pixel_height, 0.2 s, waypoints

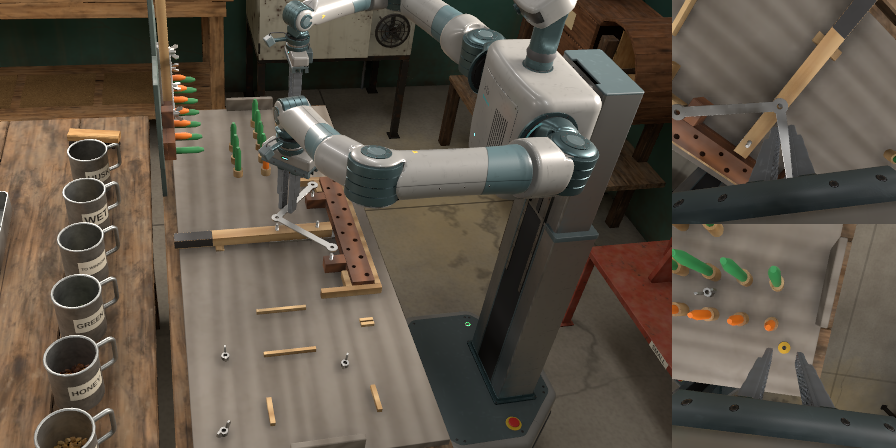R -33 1116 1902, 0 100 0, -21 0 98, 38. L -26 1107 1382, 0 100 -1, -86 0 50, 15. Base. Camera 1204, 5 64 77, 100 -8 0

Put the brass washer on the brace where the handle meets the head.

R293098088 L287203097501500500485 B500500500
